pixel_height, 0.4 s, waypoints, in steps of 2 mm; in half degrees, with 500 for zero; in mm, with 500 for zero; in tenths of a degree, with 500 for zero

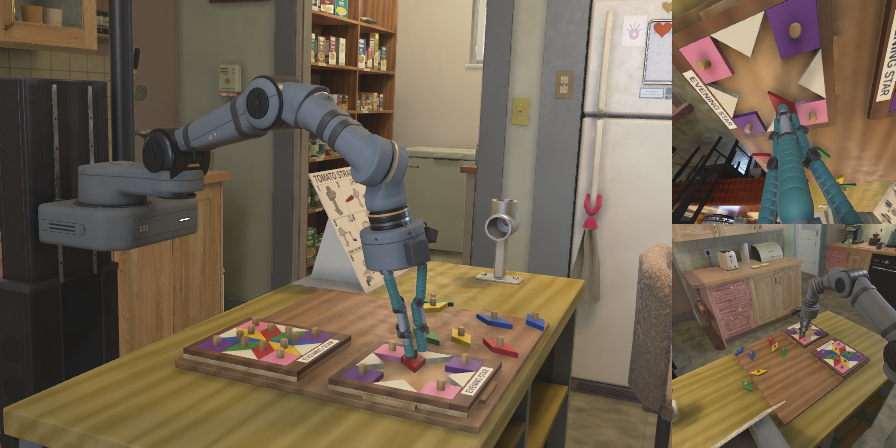R 133 385 1125, 22 98 1, -98 22 1, 12. Base. Camera 1256, 0 17 99, 100 -3 0

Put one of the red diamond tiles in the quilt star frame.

R412344435500500500515 B500500500
